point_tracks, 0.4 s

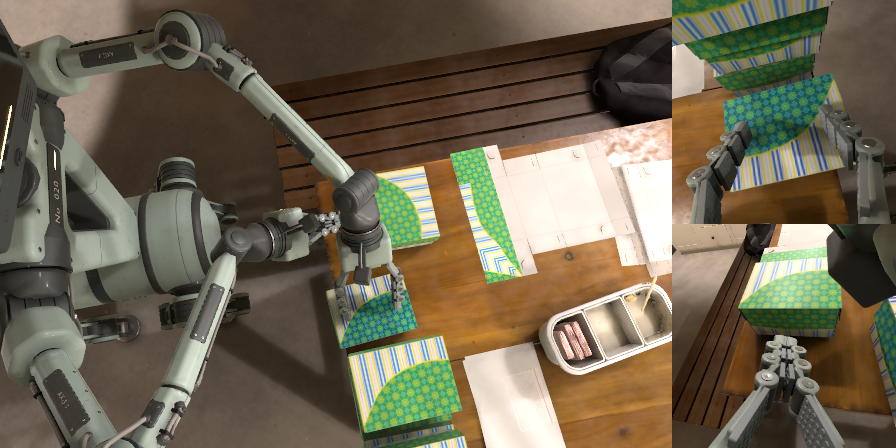R 12 -9 911, 72 -19 67, 18 98 10, 0. L 64 148 866, 14 81 57, -98 20 -5, 78. Camera 969, 0 -25 -97
0: (292.4, 231.4, 0.831)
1: (340.6, 213.2, 0.910)
2: (342.4, 223.5, 0.912)
10: (363.7, 253.7, 0.797)
11: (344.0, 310.8, 0.863)
12: (397.1, 299.3, 0.868)

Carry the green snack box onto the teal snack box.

0: (292.6, 231.5, 0.831)
1: (340.8, 213.2, 0.910)
2: (342.6, 223.6, 0.912)
10: (366.1, 245.1, 0.784)
11: (335.4, 305.0, 0.852)
12: (409.9, 288.9, 0.858)
